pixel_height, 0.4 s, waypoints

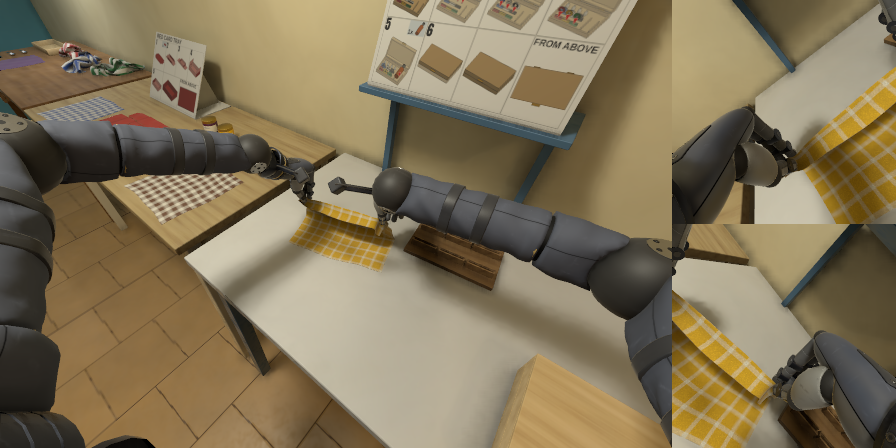R 111 465 505, 4 99 13, 22 -14 96, 0, tips 13 39 125, 20 49 125, 3 51 125, -12 47 122, -27 49 110. L -78 466 586, 6 99 11, -55 13 -83, 0, tips 16 -38 125, 22 -51 126, 5 -49 124, -13 -47 122, -28 -49 109. Base. Head 15 44. Camera 563, 0 69 72, 100 0 0

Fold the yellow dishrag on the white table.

R381226075497500501500t505531485i500486493m501493496r500500500l500500500 L305205075498499502500t503470486i497517492m500506497r500500500l500500500 B500500500 E499500
